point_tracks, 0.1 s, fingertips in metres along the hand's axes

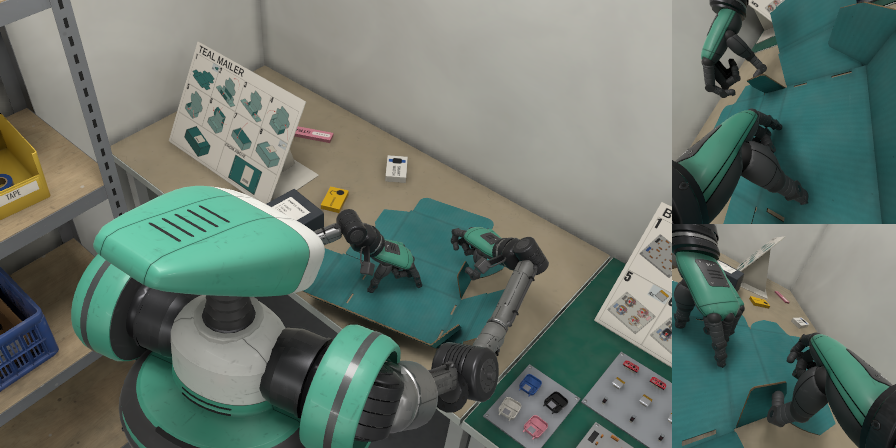R 289 84 1647, -29 52 80, -40 -83 39, 30, tips 17 14 107, 16 76 108, 6 43 74, -10 40 66, -21 39 60. L 140 144 1654, 0 71 71, -99 9 -9, 69, tips 16 11 123, 16 -102 125, 6 -43 75, -10 -40 67, -22 -39 59. Base. Camera 1269, 0 -72 -70
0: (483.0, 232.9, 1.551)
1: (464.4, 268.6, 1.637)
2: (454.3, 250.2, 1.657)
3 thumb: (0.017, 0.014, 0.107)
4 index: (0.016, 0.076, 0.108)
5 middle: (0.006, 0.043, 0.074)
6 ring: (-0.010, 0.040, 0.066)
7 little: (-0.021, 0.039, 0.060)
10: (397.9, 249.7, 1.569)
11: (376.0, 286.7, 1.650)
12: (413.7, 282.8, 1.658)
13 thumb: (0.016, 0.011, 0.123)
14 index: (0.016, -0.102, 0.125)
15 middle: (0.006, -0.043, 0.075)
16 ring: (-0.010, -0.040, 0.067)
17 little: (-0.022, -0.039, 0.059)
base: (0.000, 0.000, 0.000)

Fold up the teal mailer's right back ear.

0: (471.0, 229.4, 1.564)
1: (457.9, 267.2, 1.648)
2: (447.5, 250.2, 1.671)
3 thumb: (0.017, 0.015, 0.106)
4 index: (0.016, 0.076, 0.107)
6 ring: (-0.010, 0.041, 0.066)
7 little: (-0.020, 0.039, 0.060)
10: (396.8, 254.4, 1.581)
11: (378.0, 290.7, 1.662)
12: (409.3, 287.6, 1.669)
13 thumb: (0.017, -0.009, 0.127)
14 index: (0.016, -0.089, 0.128)
15 middle: (0.006, -0.043, 0.074)
16 ring: (-0.010, -0.040, 0.066)
17 little: (-0.021, -0.039, 0.060)
